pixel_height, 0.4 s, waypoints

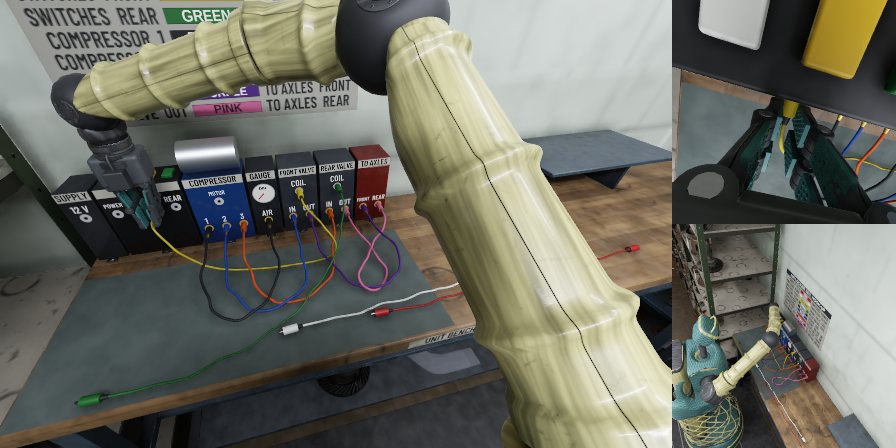R -399 361 485, -1 100 4, 97 0 24, 13. Head -4 39. Camera 499, 0 62 78, 100 0 0

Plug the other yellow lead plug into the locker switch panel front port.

R150213139501500500513
